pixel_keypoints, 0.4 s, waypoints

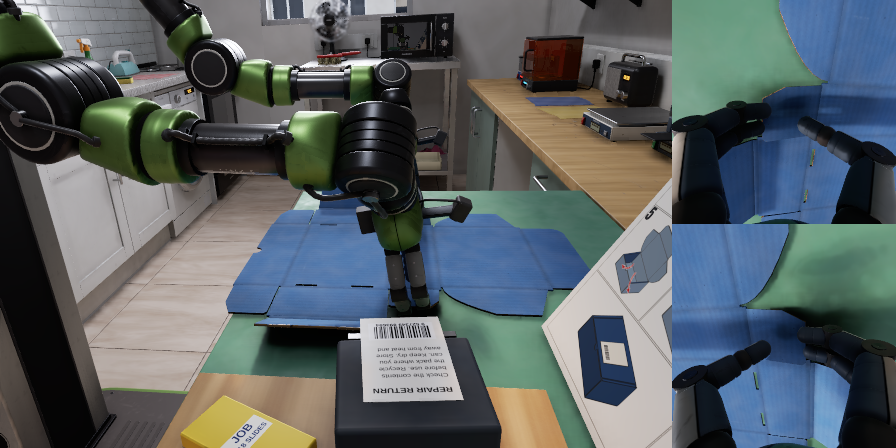R 101 88 623, 25 85 46, -10 50 -86, 29, tips 0 -22 129, 12 21 130, -12 27 134. L 144 -37 920, 21 95 24, -16 27 -95, 29, tips 0 22 129, 12 -21 131, -12 -27 134. Base. Camera 351, -5 -92 -38

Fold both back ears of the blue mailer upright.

R558472498575580490576603513i500499500m500488494 L562372495573468501574462486t500500500i500500500m500512494 B500500500
